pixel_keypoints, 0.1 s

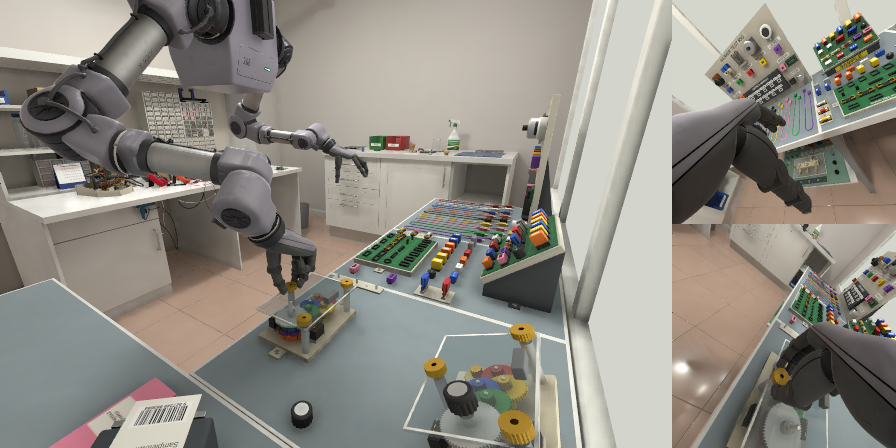R -94 122 615, 1 95 31, 57 -26 78, 22, tips 15 29 124, 22 67 125, 5 65 126, -11 40 61, -27 38 55. L 60 -187 1207, 25 94 25, -94 17 29, 96, tips 15 12 123, 26 -105 124, 5 -106 125, -16 -106 122, -40 -102 103. Base. Camera 391, -1 -95 -31

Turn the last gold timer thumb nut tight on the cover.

R449503499448595491458579508t499498500i500502500m500504500r500500500l500500500 L507384500 B500500500
